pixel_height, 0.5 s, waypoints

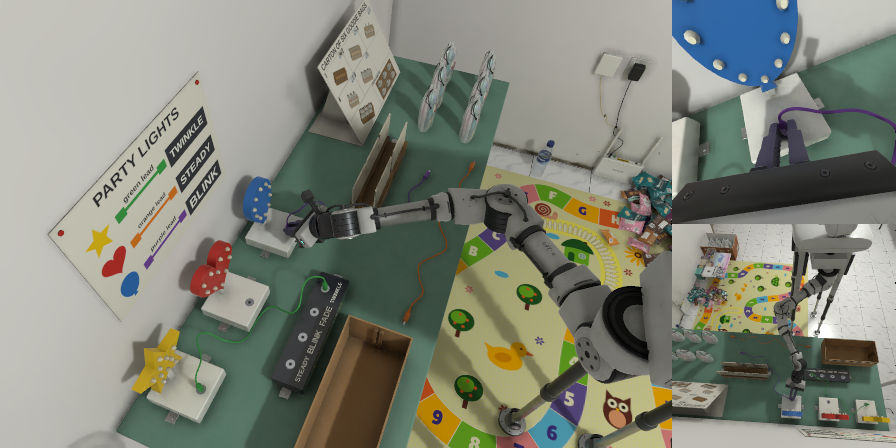R -120 1046 756, -65 64 40, 53 1 85, 11. Base. Camera 1105, 0 80 59, 100 0 0

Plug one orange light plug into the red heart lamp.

R292227067500500500517 B500500500
